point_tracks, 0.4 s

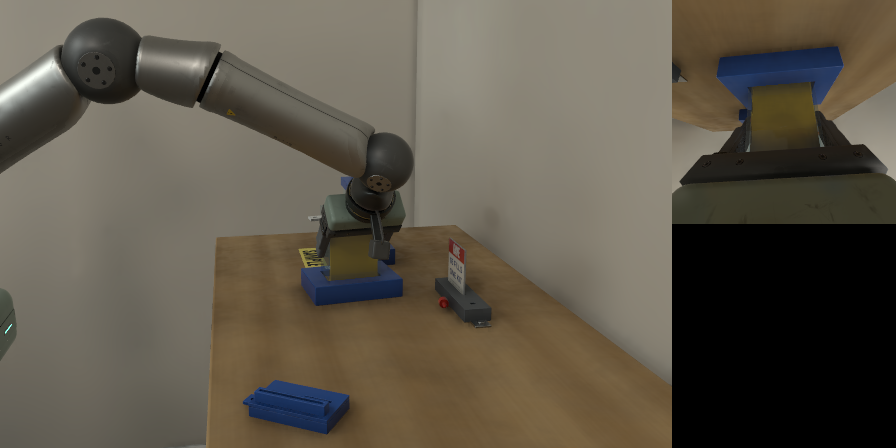R 22 35 1077, -18 52 84, -96 8 -26, 84. Camera 371, -1 -97 -24
0: (365.9, 204.1, 0.976)
1: (380.5, 242.4, 1.090)
2: (317.2, 248.1, 1.064)

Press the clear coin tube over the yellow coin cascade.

0: (365.9, 204.1, 0.976)
1: (384.7, 242.0, 1.092)
2: (312.9, 248.5, 1.062)
